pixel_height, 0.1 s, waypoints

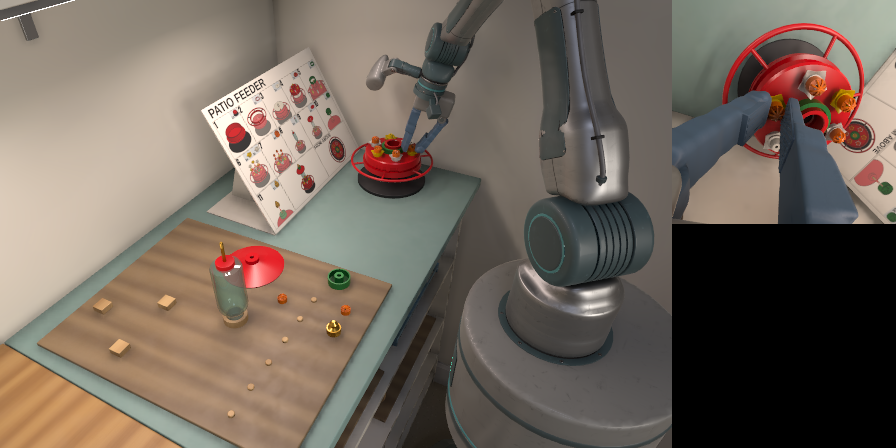R 165 586 1067, -24 97 5, -94 -25 22, 15. Base. Camera 694, -1 61 79, 100 1 0

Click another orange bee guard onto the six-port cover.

R408144108499500500495 B500500500
